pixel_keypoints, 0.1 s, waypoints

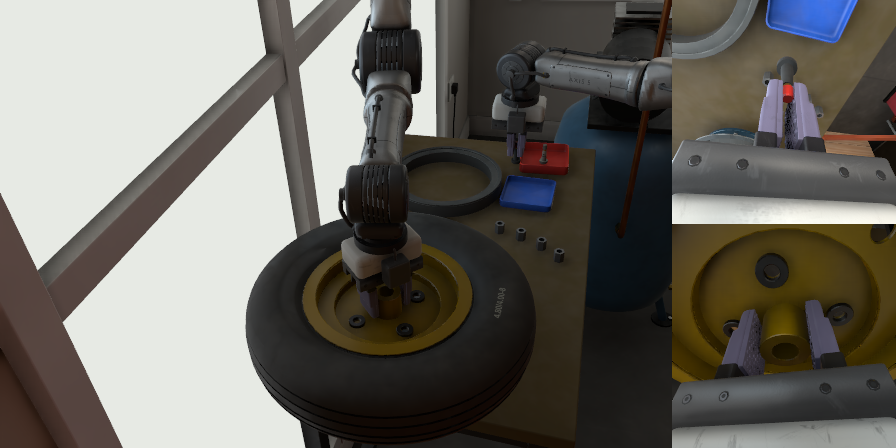R 68 102 906, 10 80 59, 90 -33 29, 38. L 362 -154 1305, 10 80 59, 94 12 -32, 7. Camera 837, -10 -80 -59

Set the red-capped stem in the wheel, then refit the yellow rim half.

R542501495540608501554600489 L668318465670403467659401466
